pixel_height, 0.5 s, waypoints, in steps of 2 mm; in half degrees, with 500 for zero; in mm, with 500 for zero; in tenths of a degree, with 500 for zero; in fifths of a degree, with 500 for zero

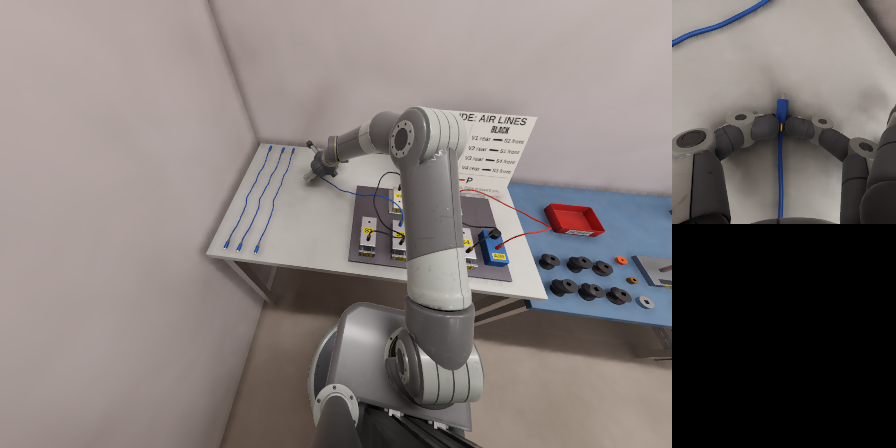R -92 716 738, -37 81 45, 69 -9 72, 5, tips 0 -17 158, 30 120 161, 0 11 160, -30 122 159. Base. Head 13 57. Camera 1546, 0 84 54, 100 0 0

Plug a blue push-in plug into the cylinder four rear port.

R314166430500500501495t500506498i500497503m500491496r500495504 B500500500
